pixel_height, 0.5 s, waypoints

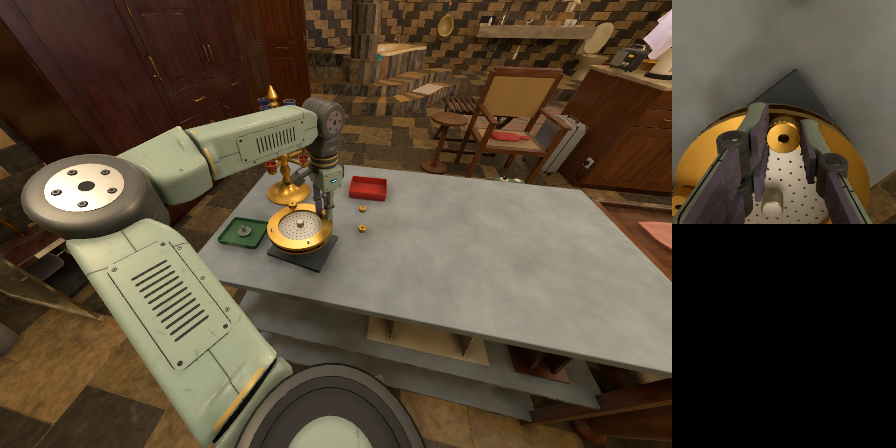R -28 405 474, 0 100 0, 50 0 -86, 22. Base. Head -3 44. Camera 525, 0 69 72, 100 0 0

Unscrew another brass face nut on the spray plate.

R325210118500515500510 B500500500 E500500
